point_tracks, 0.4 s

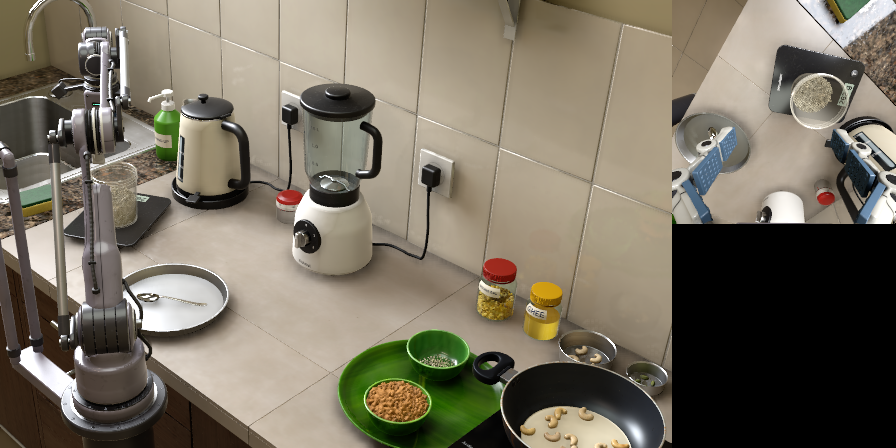R -467 -149 1987, -3 86 50, 9 -50 86, 106. Camera 1110, 3 -86 -51
0: (101.6, 95.7, 1.927)
1: (97.4, 163.9, 1.933)
2: (115.7, 137.2, 2.042)

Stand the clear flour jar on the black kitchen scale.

0: (100.9, 91.7, 1.906)
1: (96.6, 160.7, 1.911)
2: (115.2, 134.1, 2.020)
